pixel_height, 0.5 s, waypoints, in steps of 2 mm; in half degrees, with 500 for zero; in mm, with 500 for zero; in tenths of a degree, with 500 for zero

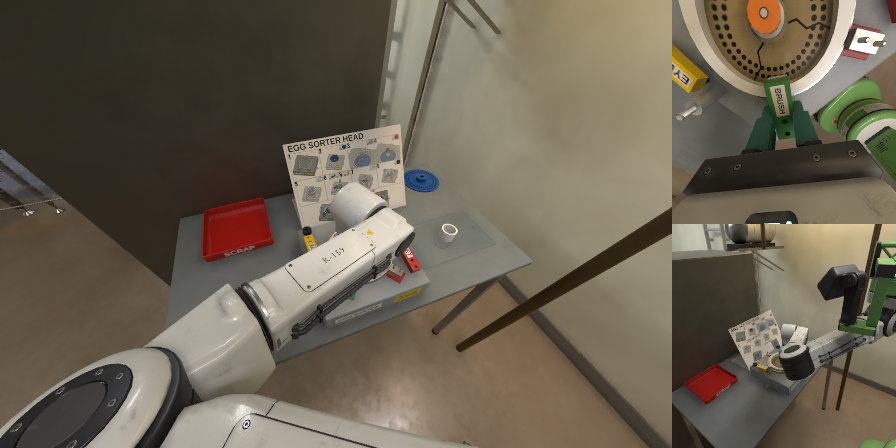R 38 494 273, 0 100 0, 97 0 -25, 27. Base. Camera 1444, 0 75 66, 100 0 0

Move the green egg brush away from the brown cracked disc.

R327282467522436500473 B500500500
